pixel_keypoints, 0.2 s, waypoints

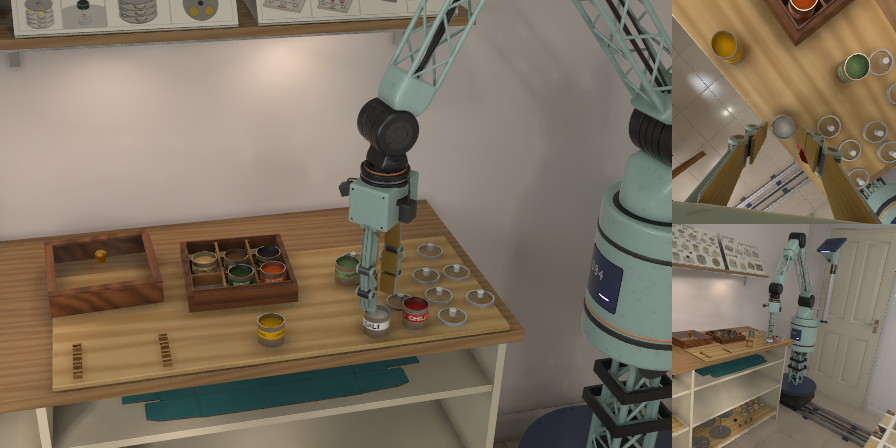R 81 127 1800, -3 88 47, 53 -39 75, 65. Camera 1066, 2 -88 -47

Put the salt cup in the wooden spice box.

R543525504529621504551592503
